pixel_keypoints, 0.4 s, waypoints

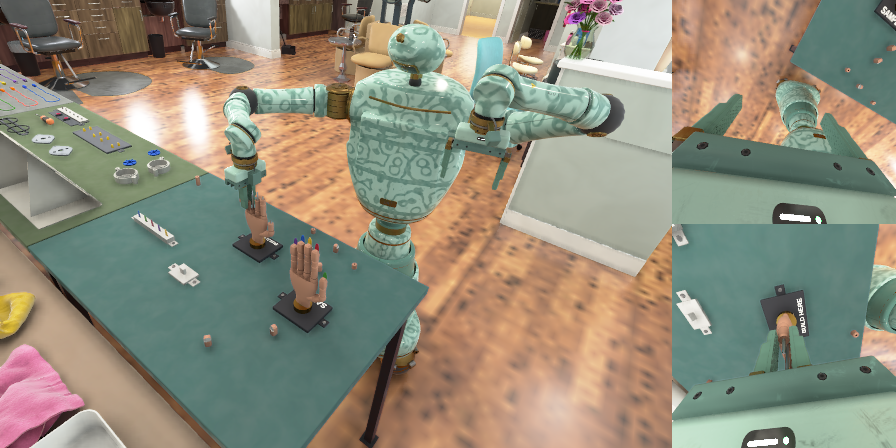R -255 -63 1088, -8 81 58, 59 -43 68, 16. L 318 -110 895, -7 81 58, -93 -27 27, 110. Base. Camera 749, 7 -81 -58

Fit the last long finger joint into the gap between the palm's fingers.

R407406503404468498416457506 L646358500 B500500500
